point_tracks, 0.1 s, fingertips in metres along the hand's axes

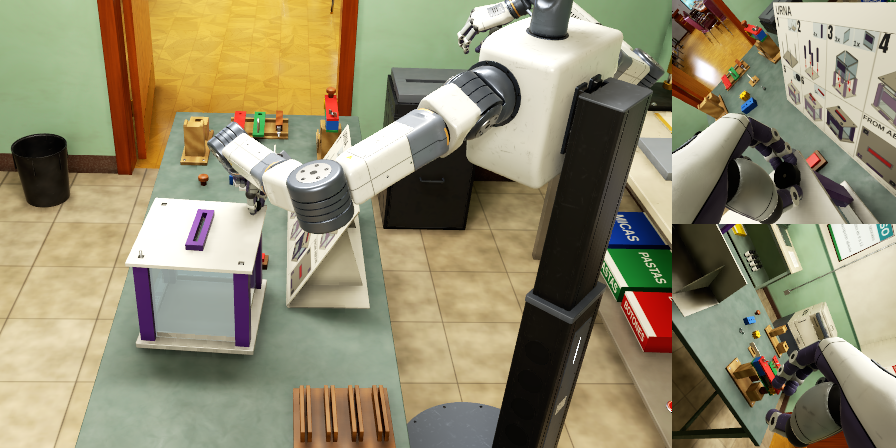R 363 -469 2055, -29 55 78, -94 -1 -34, 22, tips 15 28 124, 24 65 125, 6 66 125, -10 41 66, -21 39 59. L -177 -43 1693, -4 84 54, -20 53 -83, 20, tips 16 -29 124, 24 -63 125, 6 -65 125, -10 -40 60, -21 -40 54. Base. Camera 1134, 5 -84 -54
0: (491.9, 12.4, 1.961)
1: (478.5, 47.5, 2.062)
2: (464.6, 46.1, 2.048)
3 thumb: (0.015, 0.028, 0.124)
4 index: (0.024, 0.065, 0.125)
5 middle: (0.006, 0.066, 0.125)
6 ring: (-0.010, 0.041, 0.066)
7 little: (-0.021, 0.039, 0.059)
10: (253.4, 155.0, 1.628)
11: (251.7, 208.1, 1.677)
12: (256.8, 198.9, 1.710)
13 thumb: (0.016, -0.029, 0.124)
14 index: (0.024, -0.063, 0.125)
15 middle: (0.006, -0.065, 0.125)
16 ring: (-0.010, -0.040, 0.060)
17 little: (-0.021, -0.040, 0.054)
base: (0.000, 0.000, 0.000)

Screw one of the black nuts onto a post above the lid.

0: (491.9, 12.4, 1.961)
1: (478.6, 47.5, 2.063)
2: (464.6, 46.1, 2.048)
3 thumb: (0.015, 0.027, 0.125)
6 ring: (-0.010, 0.041, 0.065)
10: (253.0, 154.5, 1.628)
11: (251.7, 206.0, 1.682)
12: (256.1, 200.1, 1.704)
13 thumb: (0.015, -0.038, 0.122)
14 index: (0.023, -0.060, 0.124)
15 middle: (0.006, -0.060, 0.124)
16 ring: (-0.010, -0.041, 0.057)
17 little: (-0.021, -0.040, 0.052)
